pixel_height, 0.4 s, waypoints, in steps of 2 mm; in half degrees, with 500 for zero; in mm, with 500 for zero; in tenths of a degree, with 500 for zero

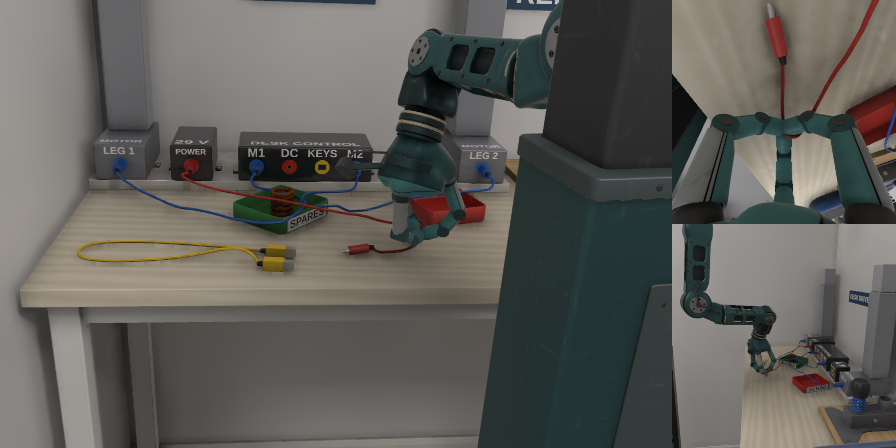R 132 378 883, 15 96 22, 55 -27 79, 0, tips 0 -6 138, 6 4 138, -8 4 137. Base. Camera 1189, 2 38 93, 100 -4 0

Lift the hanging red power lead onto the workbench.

R422239405500500500500t500508493i488494491m510494492 B500500500
